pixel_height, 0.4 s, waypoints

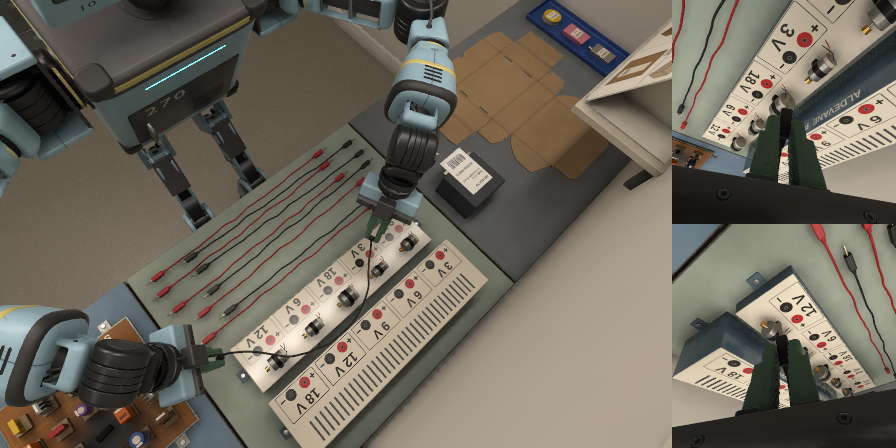R -161 757 46, 41 90 14, -32 0 95, 10. L 131 748 288, -18 90 -40, 91 0 -41, 10. Base. Camera 923, 7 92 38, 100 -7 0

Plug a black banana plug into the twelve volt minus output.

R229349177503539472490 L351293210473461507490 B500500500
